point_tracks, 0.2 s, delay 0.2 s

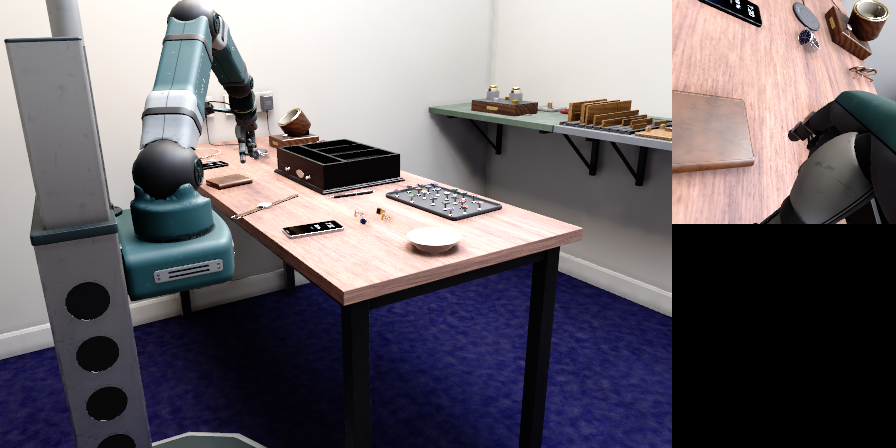R -256 -195 1661, 3 97 25, 7 -25 97, 71, tips 15 -11 123, 15 106 124, 6 44 74. Base. Camera 419, -3 -95 -31
0: (243.7, 113.3, 1.631)
1: (243.0, 157.7, 1.617)
2: (249.9, 153.3, 1.705)
3: (0.015, -0.011, 0.123)
4: (0.015, 0.106, 0.124)
5: (0.006, 0.044, 0.074)
base: (0.000, 0.000, 0.000)

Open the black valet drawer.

0: (249.0, 111.4, 1.607)
1: (255.0, 155.6, 1.613)
2: (257.4, 151.6, 1.671)
3: (0.015, 0.011, 0.114)
4: (0.015, 0.085, 0.118)
5: (0.006, 0.043, 0.074)
